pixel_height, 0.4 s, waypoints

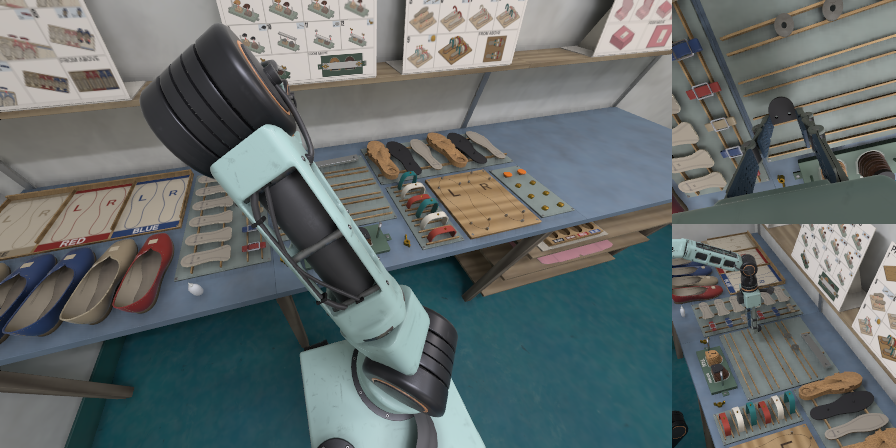R -138 478 534, -1 100 1, 97 0 24, 41. Base. Camera 552, 0 77 64, 100 0 0

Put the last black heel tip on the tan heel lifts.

R314217084499499499490
